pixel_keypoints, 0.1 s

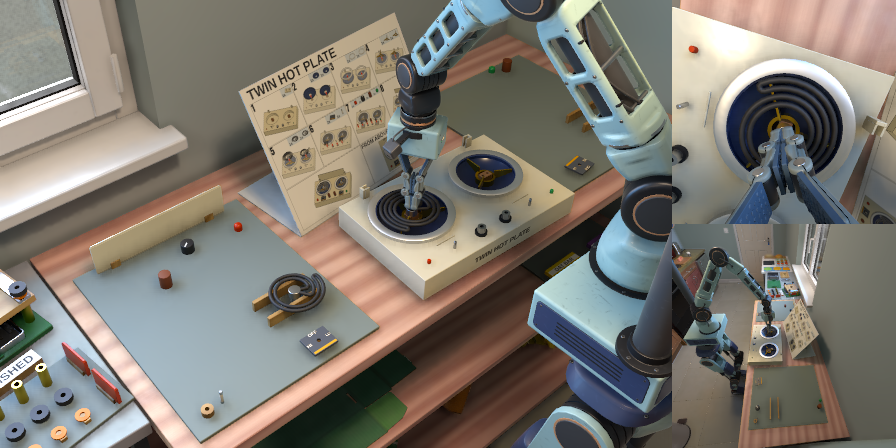R 147 -49 1531, 1 75 67, -93 -24 28, 0. Base. Camera 1085, -1 -75 -67

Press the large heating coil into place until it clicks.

R578382498584461497566455500 B500500500
